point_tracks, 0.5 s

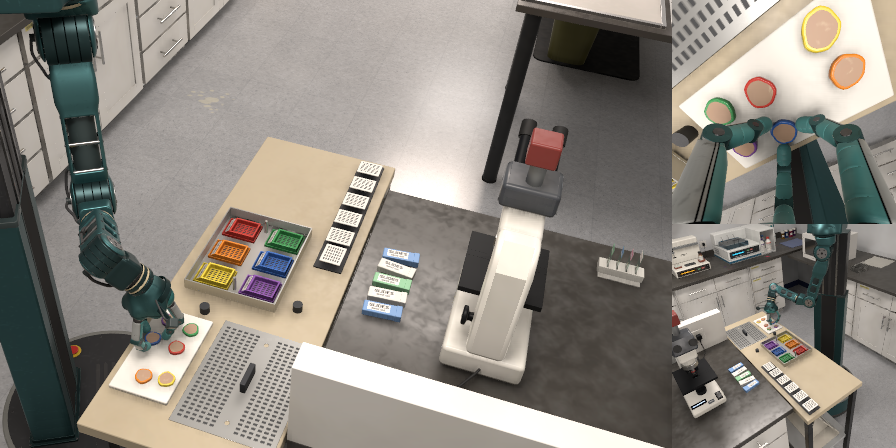R -374 227 1539, -8 75 66, -98 7 -19, 33, tips 0 -25 152, 22 12 152, -22 13 152. Base. Camera 2136, 8 -74 -66
0: (146.5, 294.0, 1.460)
1: (165.0, 333.0, 1.544)
2: (138.2, 335.4, 1.534)
3: (0.000, -0.025, 0.152)
4: (0.022, 0.012, 0.152)
5: (-0.022, 0.013, 0.152)
base: (0.000, 0.000, 0.000)

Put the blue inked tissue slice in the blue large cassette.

0: (147.6, 288.7, 1.454)
1: (161.4, 328.4, 1.537)
2: (144.1, 330.0, 1.531)
3: (0.000, -0.019, 0.151)
4: (0.014, 0.008, 0.150)
5: (-0.014, 0.008, 0.149)
